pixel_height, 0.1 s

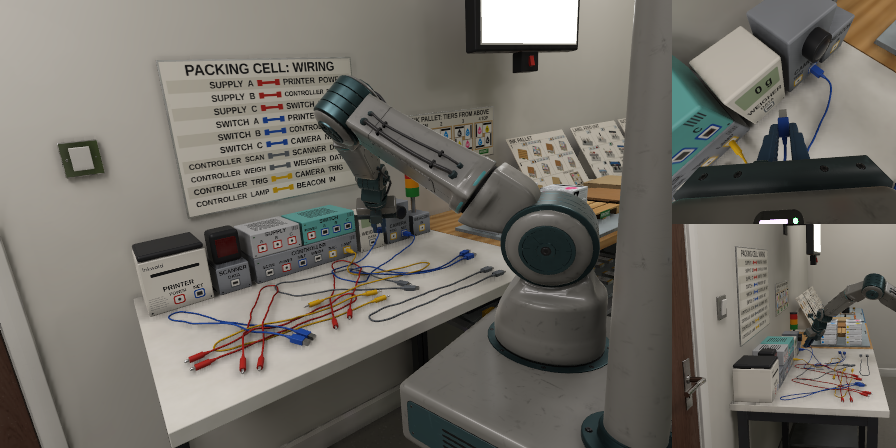R 99 325 1167, 9 80 59, 99 1 -16, 15. Base. Camera 415, -3 25 97, 99 10 0

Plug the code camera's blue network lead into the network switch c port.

R372224108499462500485
